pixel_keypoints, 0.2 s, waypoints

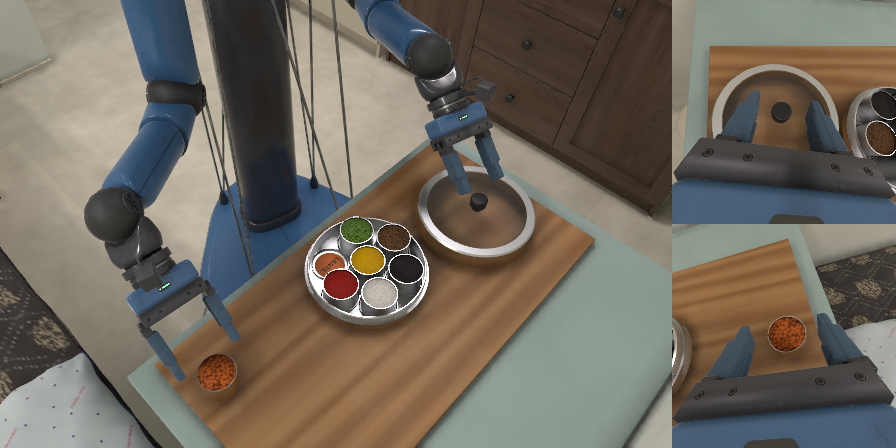R -182 177 791, 52 85 12, -76 52 -40, 78. L 244 -75 970, 39 92 7, -86 39 -31, 58. Camera 1613, 1 -60 -80

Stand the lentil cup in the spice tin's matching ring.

R330607523405681522347745523 L616336500623447500659421500
